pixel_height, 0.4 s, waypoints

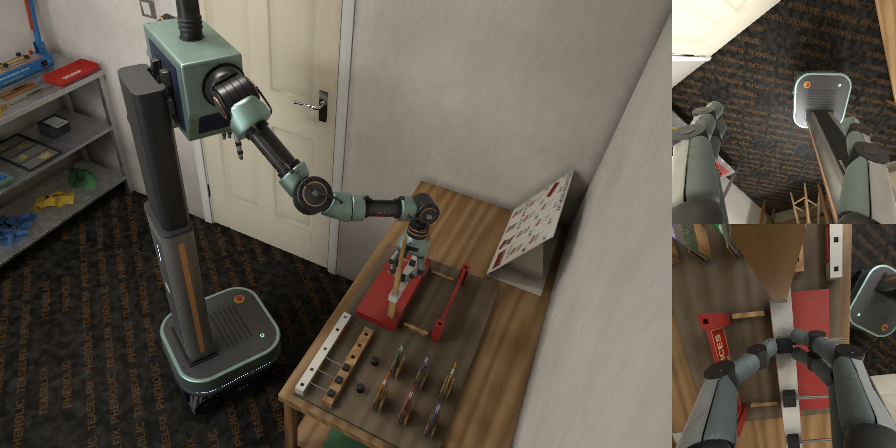R 262 1139 1068, -13 98 -17, -86 -3 50, 13, tips 0 -15 145, 12 15 146, -12 15 146. L -349 1143 1740, -2 100 4, 50 4 -87, 126, tips 0 75 145, 12 -74 147, -12 -74 147. Base. Camera 1329, 3 66 75, 100 -5 0

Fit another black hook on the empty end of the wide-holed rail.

R403276181501500499487t500507497i500494498m500494498 L233144185 B500500500
